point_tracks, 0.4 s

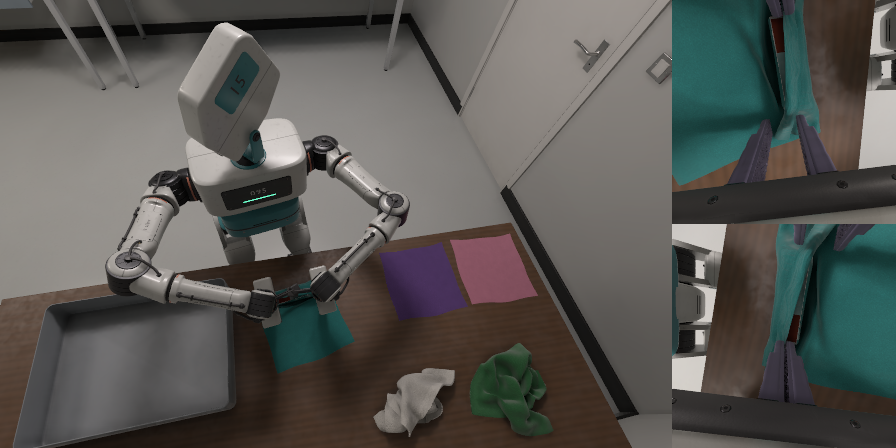R -197 241 1052, -6 18 98, 27 95 -16, 2. L -54 225 1071, -11 27 96, -26 -94 23, 35. Base. Camera 1888, 6 -51 -86
0: (267.8, 300.5, 0.934)
1: (272.2, 295.4, 1.054)
2: (273.8, 302.1, 1.050)
10: (320.8, 289.8, 0.956)
11: (316.1, 284.3, 1.077)
12: (320.3, 301.0, 1.065)
base: (0.000, 0.000, 0.000)

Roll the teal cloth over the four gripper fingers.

0: (267.8, 300.5, 0.934)
1: (272.3, 295.6, 1.053)
2: (273.8, 301.8, 1.050)
10: (321.9, 285.5, 0.941)
11: (315.7, 285.0, 1.060)
12: (320.8, 304.0, 1.038)
